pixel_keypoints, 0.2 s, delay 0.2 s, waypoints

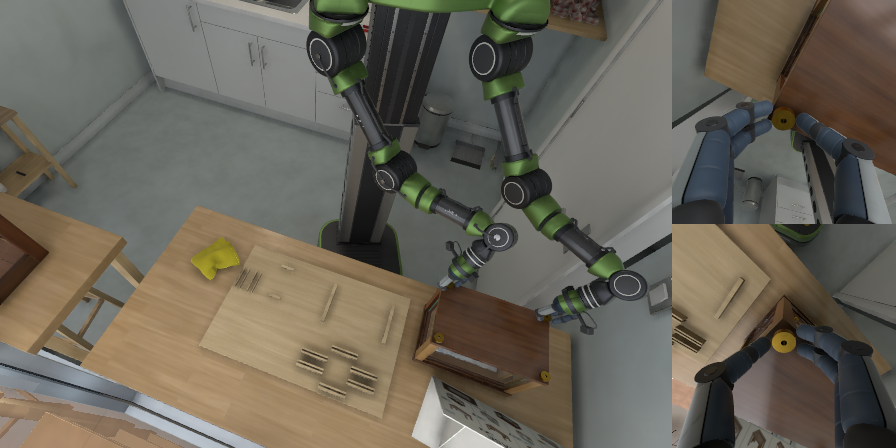R 348 182 1068, -7 55 83, 88 -36 31, 28, tips 0 -23 145, 12 22 147, -12 22 146. L 622 273 1027, -7 55 83, -100 1 -9, 26, tips 0 22 144, 12 -21 146, -12 -21 146. Base. Camera 2038, 6 -55 -83

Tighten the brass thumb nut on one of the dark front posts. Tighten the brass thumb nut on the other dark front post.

R627561500609598493616576506t500500500i500501500m500500500 L735615500703645493716631507t500502501i500498500m500497500 B500500500
